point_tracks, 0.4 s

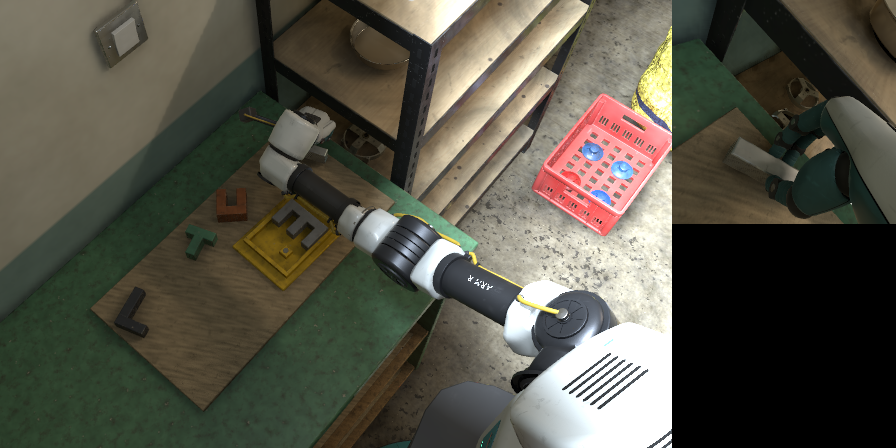R -67 -164 1496, -9 45 89, 36 -82 45, 14, tips 15 33 124, 24 61 125, 7 62 125, -10 41 57, -22 41 52. Base. Camera 1295, 2 -47 -88
0: (305.9, 110.1, 1.389)
1: (300.0, 150.2, 1.489)
2: (306.0, 137.7, 1.504)
3: (0.015, 0.033, 0.124)
4: (0.024, 0.061, 0.125)
5: (0.007, 0.062, 0.125)
6: (-0.010, 0.041, 0.057)
7: (-0.022, 0.041, 0.052)
base: (0.000, 0.000, 0.000)

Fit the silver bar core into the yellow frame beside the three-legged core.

0: (309.8, 120.5, 1.323)
1: (304.0, 158.1, 1.426)
2: (309.1, 150.7, 1.434)
3: (0.017, 0.053, 0.116)
4: (0.022, 0.051, 0.122)
5: (0.006, 0.051, 0.120)
6: (-0.011, 0.042, 0.057)
7: (-0.021, 0.041, 0.052)
